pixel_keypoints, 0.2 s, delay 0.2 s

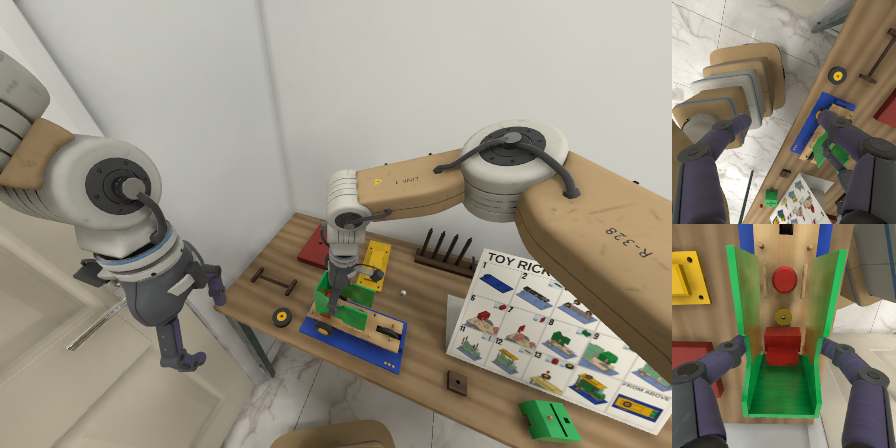R 13 180 564, -2 75 66, -39 60 -69, 63, tips 0 -41 146, 0 39 146. L -181 145 320, 1 75 66, -4 -66 75, 65, tips 0 42 146, 0 -40 147. Base. Head -7 41. Camera 1415, 0 -75 -66

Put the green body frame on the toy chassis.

R506566518509593506499626526t500538488i500447478 L331575500383607505360702494t500500500i500500500 E500500
